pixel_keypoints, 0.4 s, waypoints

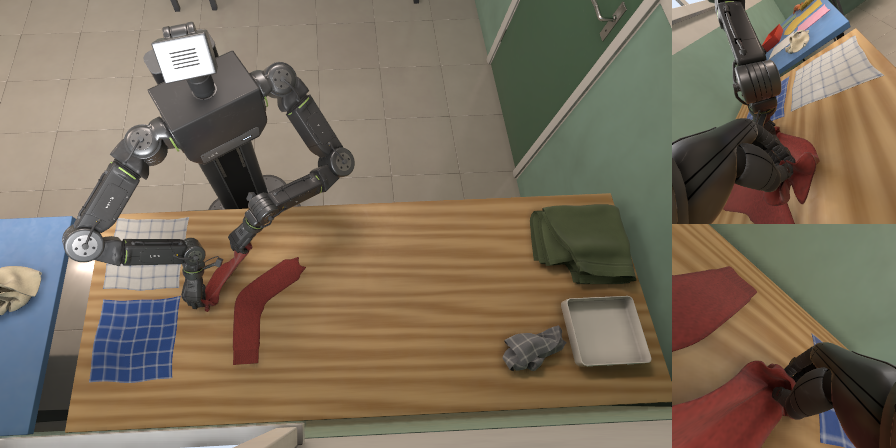R -444 252 1435, -1 46 89, -13 88 -46, 0, tips 16 40 101, 18 53 106, 3 51 105, -11 46 102, -23 47 92. L -304 61 1392, -3 40 92, 84 -49 24, 0, tips 12 -42 102, 18 -50 106, 3 -47 106, -11 -42 102, -24 -43 92. Base. Camera 2217, 0 -38 -92

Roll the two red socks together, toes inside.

R355593469367607472365615472t503530479i498474488m501489494r501498500l500499500 L400505499t503487494i498516493m501507496r500500500l500500500 B500500500
